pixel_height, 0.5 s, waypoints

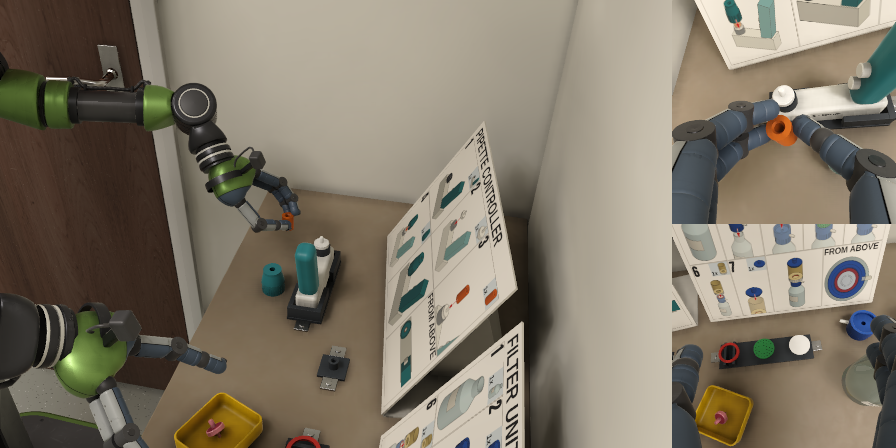R -148 583 440, 74 65 -19, -25 0 -97, 126, tips 0 -75 146, 12 74 147, -12 74 147. L -79 705 948, 75 66 -2, -27 28 -92, 12, tips 0 15 145, 12 -12 145, -12 -16 146. Base. Camera 828, 1 60 80, 100 -1 0

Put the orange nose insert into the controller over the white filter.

R185416245i500500500m500500500 L318220116500500500488t500497499i500500500m500504499
